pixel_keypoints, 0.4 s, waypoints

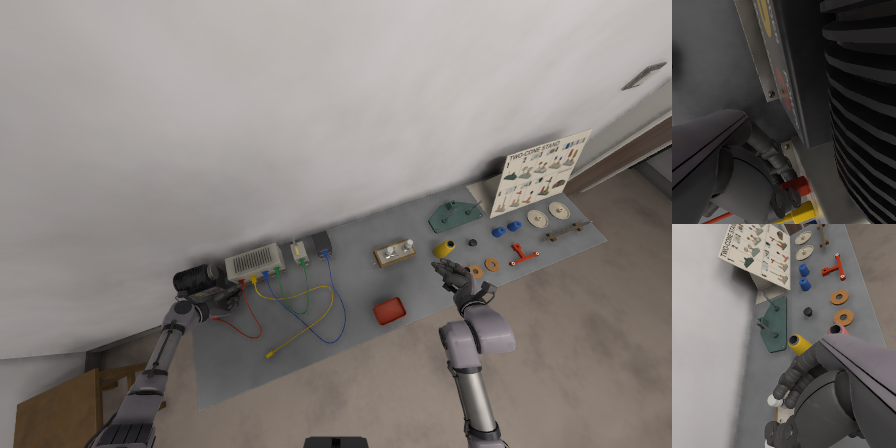R 307 120 664, -53 -48 70, 80 -3 60, 22, tips 15 28 124, 22 66 125, 5 65 125, -11 40 66, -27 38 59. L -372 243 870, 73 -56 39, 9 -49 -87, 6, tips 15 -35 124, 21 -56 126, 5 -56 125, -12 -43 56, -28 -40 50. Base. Head 0 65. Camera 939, 0 -42 -91

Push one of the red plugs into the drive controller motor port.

R641600500599560504604557496t500499500i500500500m500500500r500500500l500500499 L375623501403589501405592501t500501500i500499500m500499500r500500500l500500500 B500500500 E500500
